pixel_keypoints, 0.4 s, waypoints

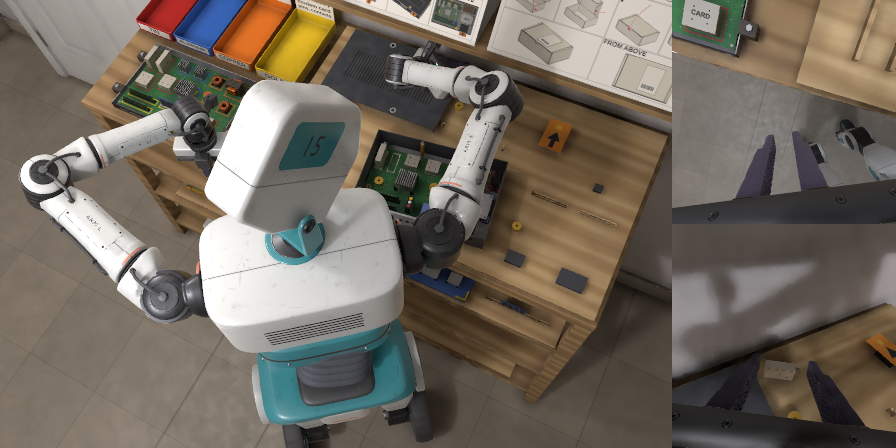R 341 -366 1686, 77 -7 64, 44 79 -44, 69. L -267 -104 1584, 10 44 89, 99 2 -12, 26. Base. Camera 1448, -10 -44 -89

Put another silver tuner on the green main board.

R611282518631269518650305518 L373392500
